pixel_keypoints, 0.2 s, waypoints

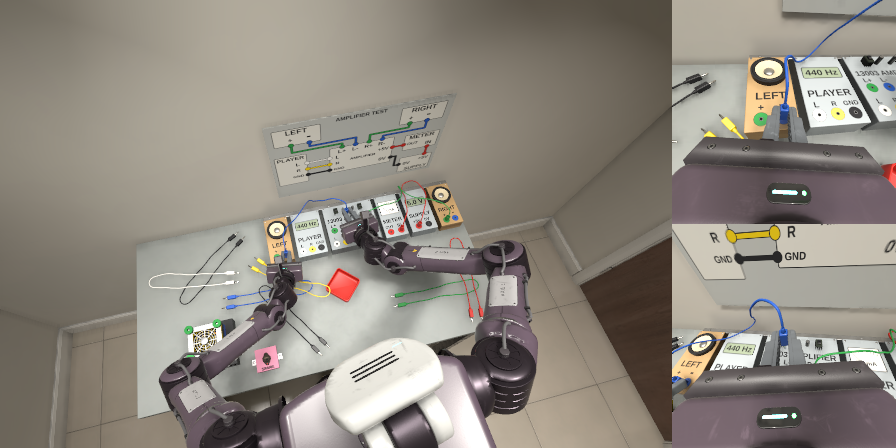R 38 -39 1255, -36 -56 75, 92 -35 18, 11. L -170 106 1293, -7 -51 86, 100 -7 4, 11. Base. Camera 2067, 0 -45 -89

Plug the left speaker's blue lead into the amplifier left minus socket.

R525512500507482501513480500 L448578498456544499443545498 B500500500
